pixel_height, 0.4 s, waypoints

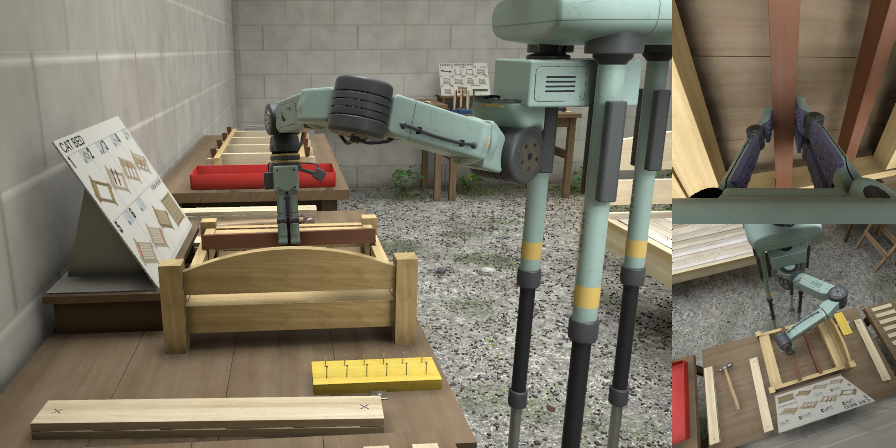R -103 384 1328, 4 98 -18, 7 -18 -98, 23. Base. Camera 489, 0 26 96, 100 1 0

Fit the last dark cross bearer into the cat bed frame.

R288234103500500503488 B500500500
